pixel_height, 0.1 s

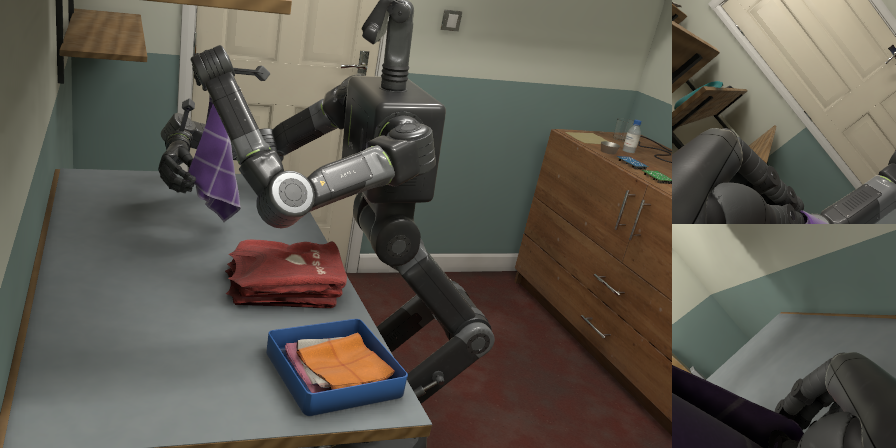R -260 623 1597, 73 33 -60, -63 0 -78, 0, tips 15 45 121, 21 56 125, 4 56 124, -13 54 122, -27 55 109. L -222 403 1619, -9 80 60, 12 61 -79, 0, tips 16 -42 126, 21 -52 126, 4 -48 125, -13 -47 122, -27 -49 109. Base. Camera 784, 5 40 92, 99 -13 0

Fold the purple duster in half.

Rt502510496i499490497m500498499r500499500l500500500 L216087381t502472489i498517494m501506497r500500500l500500500 B500500500
